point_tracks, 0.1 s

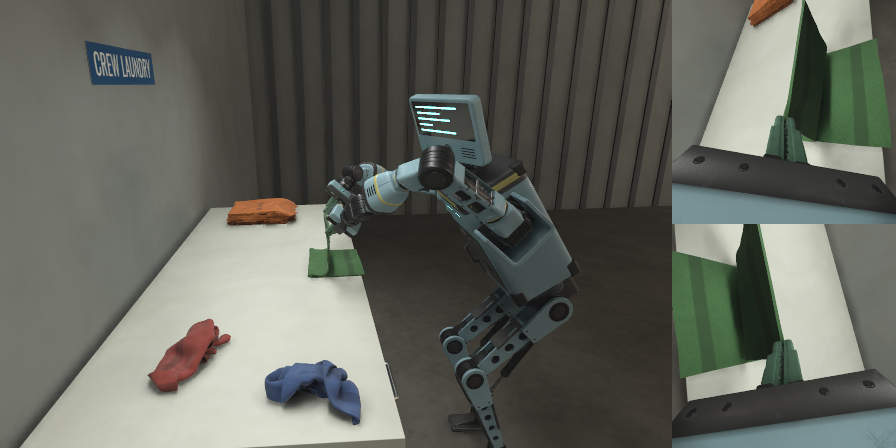R -37 -55 1894, -53 79 -32, -76 -60 -24, 3. L -23 28 1636, -52 38 76, 76 61 22, 3. Base. Camera 1489, -2 -96 -29
0: (341.1, 187.7, 1.932)
1: (328.1, 211.4, 1.896)
2: (324.0, 208.0, 1.891)
10: (346.7, 217.6, 1.545)
11: (331.1, 232.6, 1.639)
12: (326.2, 228.8, 1.634)
base: (0.000, 0.000, 0.000)

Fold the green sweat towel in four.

0: (336.3, 182.8, 1.925)
1: (323.5, 206.6, 1.890)
2: (319.7, 203.7, 1.885)
10: (340.7, 211.9, 1.537)
11: (325.8, 227.4, 1.631)
12: (321.4, 224.2, 1.627)
